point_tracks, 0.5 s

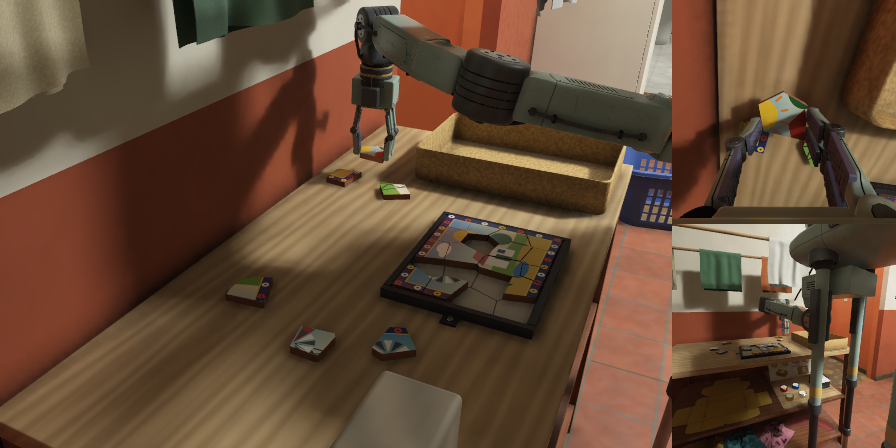R 76 -157 1360, -1 88 47, 95 16 -27, 53. Base. Camera 560, 0 -88 -47
0: (374.4, 89.2, 1.304)
1: (354.7, 144.0, 1.370)
2: (389.3, 148.6, 1.351)
base: (0.000, 0.000, 0.000)

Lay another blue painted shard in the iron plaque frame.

0: (413.1, 110.6, 1.185)
1: (392.5, 169.0, 1.255)
2: (426.5, 175.6, 1.228)
